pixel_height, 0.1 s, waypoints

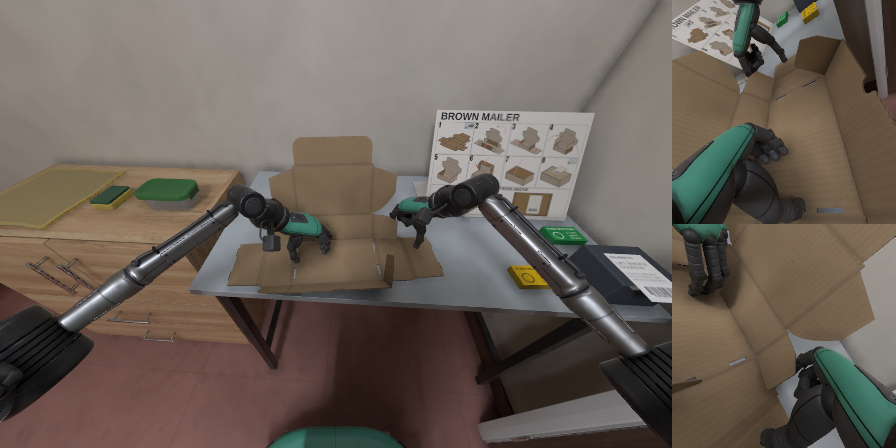R 181 429 414, 0 100 1, -54 -1 84, 49, tips 15 3 125, 14 91 125, 6 44 74, -10 40 66, -22 39 60. L -65 449 362, 1 100 0, -91 1 -42, 58, tips 16 -10 124, 21 -83 126, 4 -83 125, -12 -86 122, -27 -84 111. Base. Head 0 34. Camera 467, 0 69 72, 100 0 0

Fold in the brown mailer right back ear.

R395233057504495502499t501501500i501500501m500500501r500500500l500500500 L309257001500501500499t500500500i500500500m500499500r500500500l499495499 B500501500 E501497
